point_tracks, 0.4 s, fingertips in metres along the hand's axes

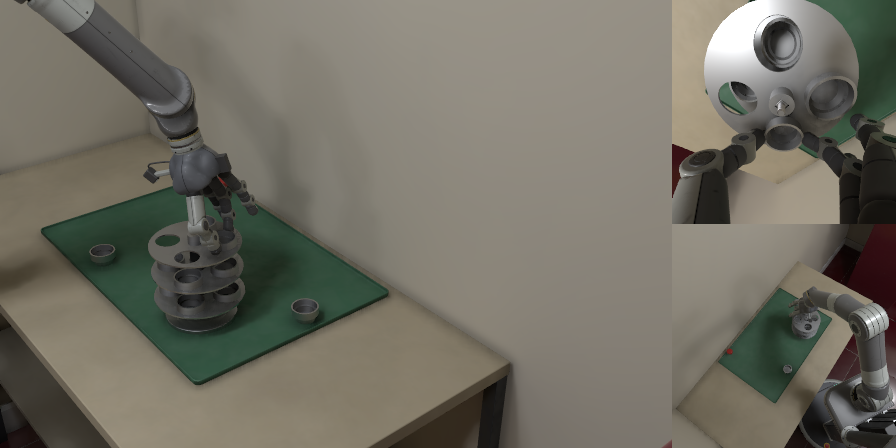R -215 16 1611, 27 86 43, 24 -49 84, 48, tips 0 -37 176, 30 95 176, 0 34 178, -30 95 176. Base. Camera 999, 0 -87 -49
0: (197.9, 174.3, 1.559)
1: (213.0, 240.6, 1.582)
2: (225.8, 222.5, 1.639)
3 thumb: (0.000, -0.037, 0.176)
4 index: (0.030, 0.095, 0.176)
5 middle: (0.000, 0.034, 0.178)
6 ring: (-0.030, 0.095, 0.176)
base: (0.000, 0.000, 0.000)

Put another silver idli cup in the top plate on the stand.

0: (205.5, 174.3, 1.557)
1: (219.1, 241.9, 1.577)
2: (232.6, 221.3, 1.642)
3 thumb: (0.000, -0.042, 0.176)
5 middle: (0.000, 0.039, 0.178)
